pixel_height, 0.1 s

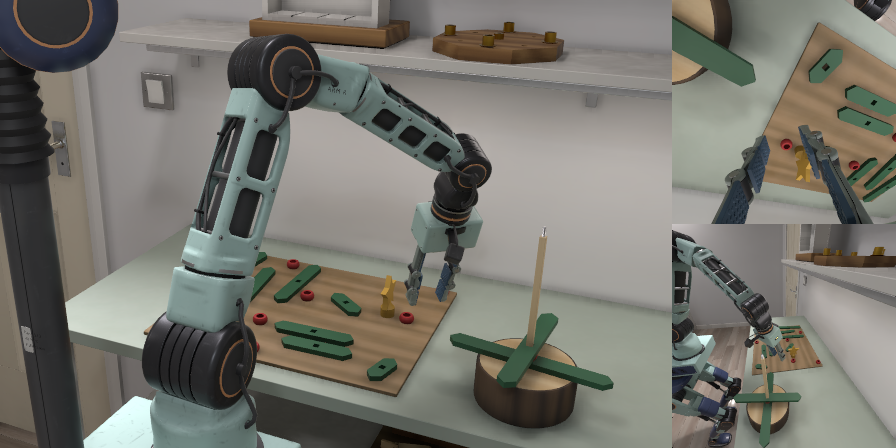R 170 613 1200, -10 94 33, -96 0 -29, 44. Base. Camera 746, 1 38 93, 100 -2 0

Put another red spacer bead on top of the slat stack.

R420286121507484503500
